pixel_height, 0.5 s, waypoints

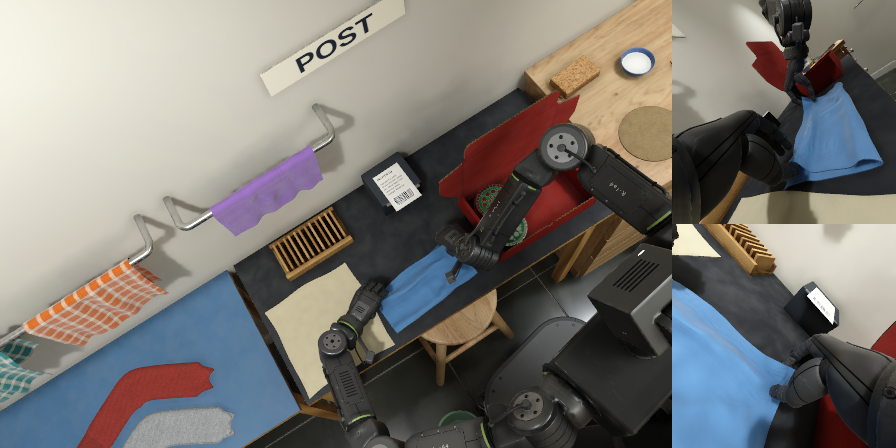R -4 1480 470, 0 100 0, -60 0 80, 12, tips 12 26 105, 17 50 104, 4 52 105, -11 50 102, -23 51 92. L -174 1472 347, 27 87 42, -46 50 -74, 19, tips 12 -23 105, 17 -55 106, 3 -55 105, -11 -55 102, -23 -57 92. Base. Camera 1502, -18 92 35, 98 19 0

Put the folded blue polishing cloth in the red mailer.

R445244041500500500514t500492500i500510501m499508500r500511500l500512500 L374302041500500500515t500509500i500491500m500491500r500490500l500492500 B500500500
